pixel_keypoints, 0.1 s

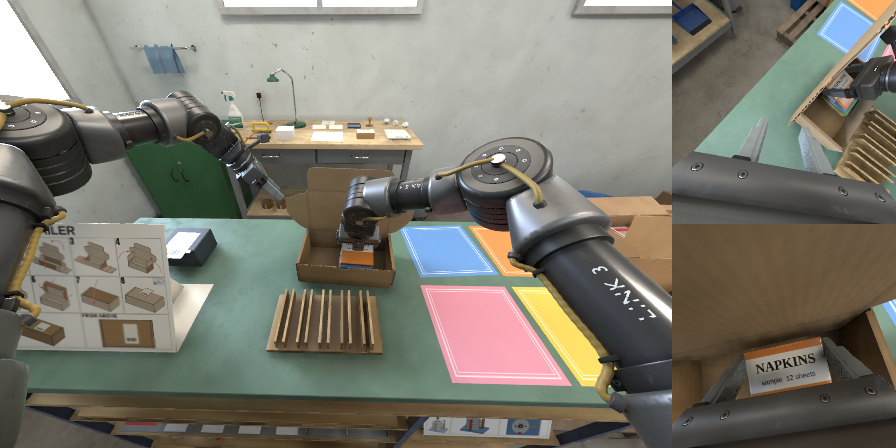R 71 63 731, 5 34 94, 99 7 -8, 99. L -179 -97 680, 52 52 68, 41 55 -73, 44. Base. Head 6 38. Camera 560, 0 -79 -62

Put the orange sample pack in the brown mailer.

R522510501501525501541529500 L410410500 B500500500
